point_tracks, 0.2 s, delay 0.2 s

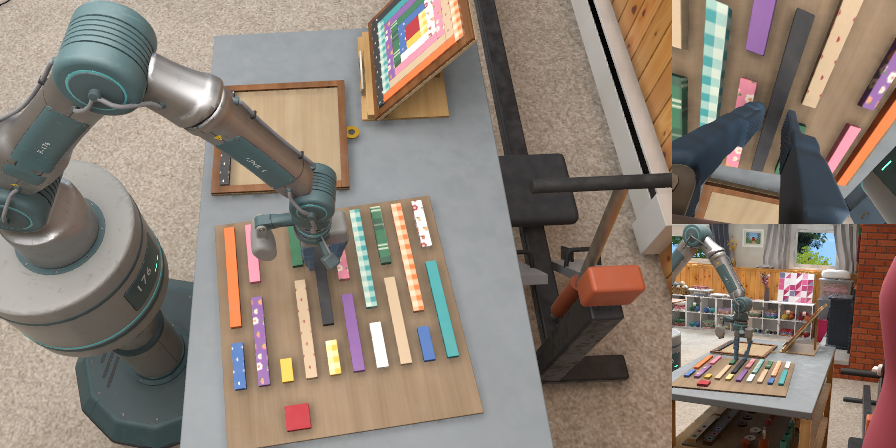R -44 72 1232, -3 49 87, -99 12 -10, 25. Base. Camera 1163, -4 -48 -88
0: (312.4, 230.3, 1.127)
1: (324.0, 258.5, 1.234)
2: (301.1, 261.5, 1.229)
base: (0.000, 0.000, 0.000)

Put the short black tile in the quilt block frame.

0: (313.3, 237.4, 1.151)
1: (324.8, 264.4, 1.258)
2: (302.4, 267.4, 1.253)
